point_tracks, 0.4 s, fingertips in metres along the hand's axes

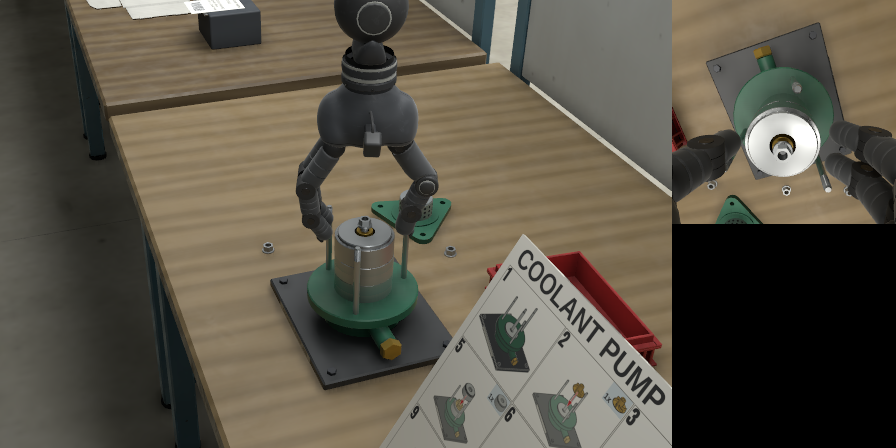R 34 -6 1107, -1 83 55, -100 -2 2, 74, tips 0 -49 177, 15 48 178, -15 48 178. Base. Camera 752, 1 -84 -54
0: (366.3, 128.2, 1.040)
1: (403.0, 218.7, 1.106)
2: (324.2, 216.9, 1.107)
3 thumb: (0.000, -0.049, 0.177)
4 index: (0.015, 0.048, 0.178)
5 middle: (-0.015, 0.048, 0.178)
base: (0.000, 0.000, 0.000)

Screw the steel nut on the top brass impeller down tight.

0: (361.9, 121.3, 1.039)
1: (398.7, 212.4, 1.105)
2: (319.9, 210.5, 1.106)
3 thumb: (0.000, -0.048, 0.176)
4 index: (0.015, 0.047, 0.178)
5 middle: (-0.015, 0.047, 0.178)
